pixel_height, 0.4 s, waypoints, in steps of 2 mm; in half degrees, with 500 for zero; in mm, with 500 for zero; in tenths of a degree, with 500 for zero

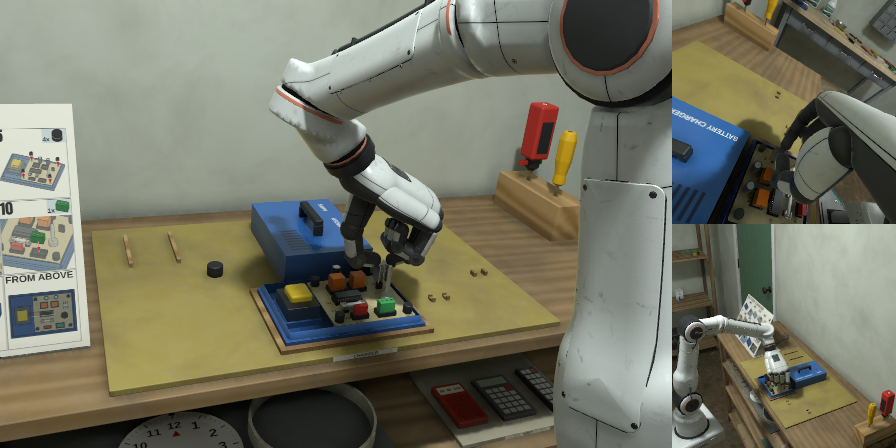R 107 428 821, -2 99 10, 96 -1 28, 0, tips 25 51 155, 26 81 157, 9 64 89, -15 61 79, -32 60 72. Base. Camera 1310, 4 41 91, 100 -9 0

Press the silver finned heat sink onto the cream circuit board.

R382272437t502513494i502488494m500500500r501501500l501500500
